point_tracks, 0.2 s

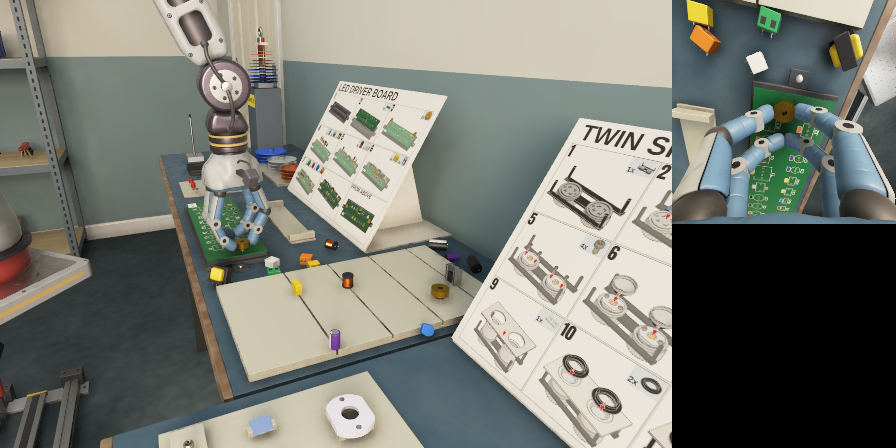R -170 21 763, 0 93 38, -81 22 -54, 20, tips 18 -17 146, 18 18 147, -18 6 143, -18 -6 143. Base. Camera 339, 0 -93 -37
0: (230.3, 167.5, 0.718)
1: (247.3, 232.3, 0.774)
2: (226.0, 237.7, 0.753)
3: (0.018, -0.017, 0.146)
4: (0.018, 0.018, 0.147)
5: (-0.018, 0.006, 0.143)
6: (-0.018, -0.006, 0.143)
base: (0.000, 0.000, 0.000)

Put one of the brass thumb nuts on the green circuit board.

0: (230.3, 167.8, 0.719)
1: (245.4, 233.1, 0.772)
2: (228.0, 237.5, 0.755)
3: (0.018, -0.016, 0.146)
4: (0.018, 0.016, 0.146)
5: (-0.018, 0.005, 0.142)
6: (-0.018, -0.006, 0.142)
